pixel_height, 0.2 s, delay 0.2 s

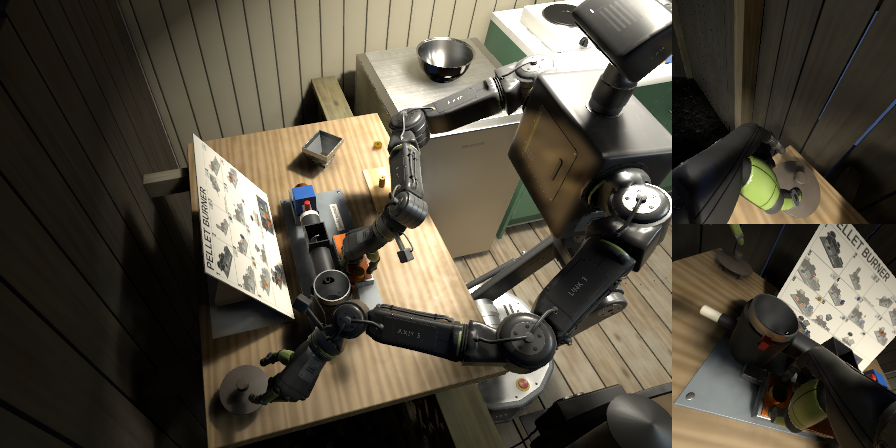R 50 918 614, 1 100 -1, -100 1 -6, 23, tips 15 20 125, 15 73 126, 7 43 74, -10 40 66, -21 39 59. L -151 860 323, -75 65 16, 20 -2 98, 35, tips 15 -12 124, 15 -81 125, 6 -44 74, -10 -40 66, -21 -39 60. Base. Camera 970, 0 77 64, 100 0 0

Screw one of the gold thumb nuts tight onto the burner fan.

R358270054500457500499t500500500i500500500m500500500r500500500l501500500 L259378110500500500499t500500500i500500500m500500500r500500500l500500500
